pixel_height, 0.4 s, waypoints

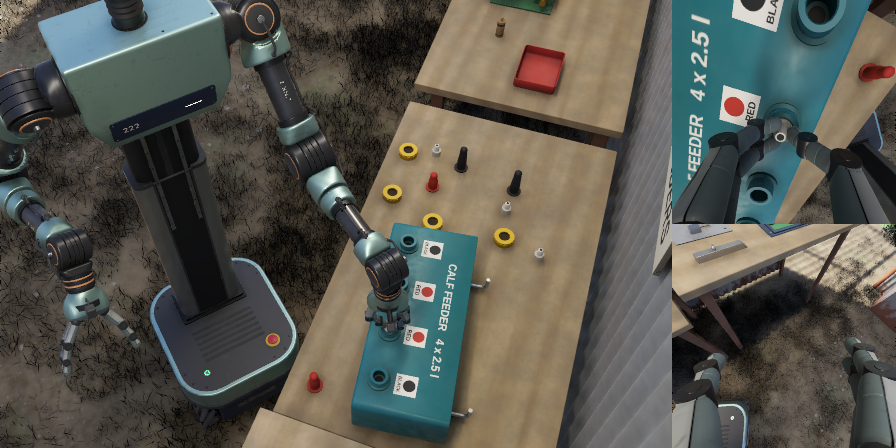R -529 1391 678, 17 77 -62, -85 -21 -49, 126, tips 0 -75 146, 12 74 147, -12 74 147. L 79 1512 806, 4 100 1, -100 4 -1, 4, tips 0 11 145, 12 -10 146, -12 -11 146. Base. Camera 1685, -2 81 58, 100 3 0

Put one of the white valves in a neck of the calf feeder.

Ri500500500m500500500 L387321178500501500508t500504500i500495500m500495500 B500500500
